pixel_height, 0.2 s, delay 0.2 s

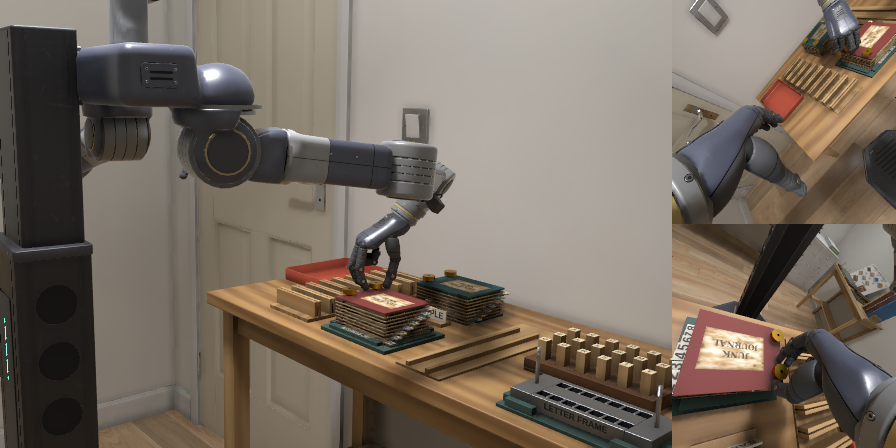R 85 368 1412, -1 100 0, -98 -1 -20, 29, tips 15 25 124, 24 69 126, 7 69 125, -10 40 66, -22 39 59. L -266 184 1587, -10 99 -7, -92 -12 -37, 96, tips 15 12 123, 21 -106 124, 4 -106 125, -13 -107 122, -28 -104 102. Base. Camera 443, 0 18 98, 100 -2 0

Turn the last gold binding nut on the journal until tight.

R375281075499487499499t499501500i500500500m500500500r500500500l500500500 L210175259 B500500500
